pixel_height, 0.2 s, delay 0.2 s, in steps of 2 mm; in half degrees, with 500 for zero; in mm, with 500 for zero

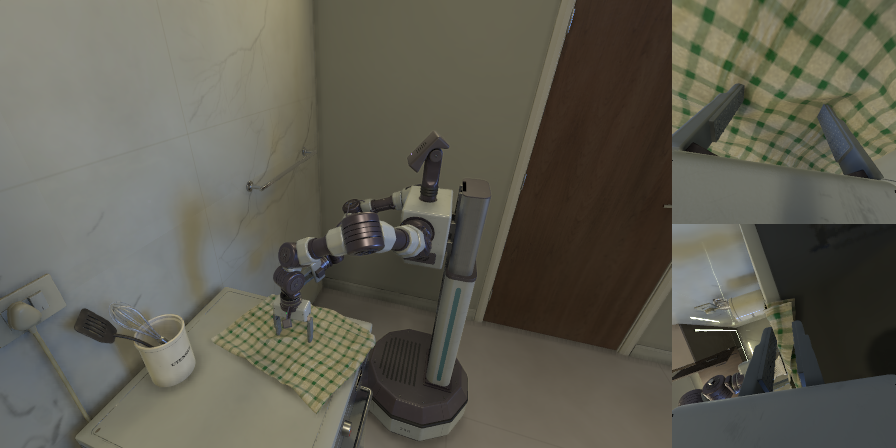R -176 828 1000, -71 24 -66, 18 97 16, 22. L -144 809 732, 0 100 -1, -96 0 28, 100. Camera 1683, 0 48 88, 100 1 0

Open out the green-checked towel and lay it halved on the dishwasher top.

R294285427500500500500 L294333436500498500501
